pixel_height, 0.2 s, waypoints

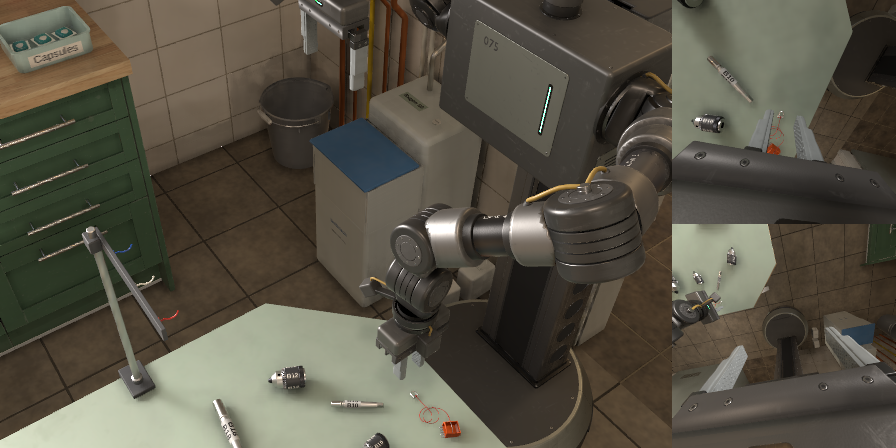R -3 640 995, 0 100 0, -58 0 81, 110. L 120 1034 725, 0 100 0, 78 0 62, 30. Camera 1098, 0 70 71, 100 0 0

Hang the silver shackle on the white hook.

R332062458 L410375039500503500500
